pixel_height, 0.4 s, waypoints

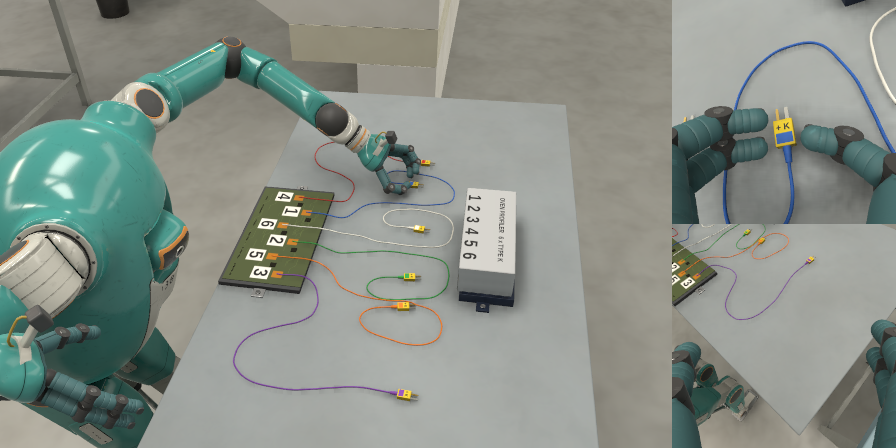R -317 655 536, 64 64 42, 53 3 -85, 126, tips 0 -75 146, 12 74 147, -12 74 147. L 131 906 1264, 76 63 -16, -40 26 -88, 22, tips 0 20 130, 12 -19 130, -12 -19 130. Base. Camera 923, -3 63 78, 100 5 0

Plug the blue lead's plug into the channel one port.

L412184005500500500501t500500500i500500500m500500500 B500500500
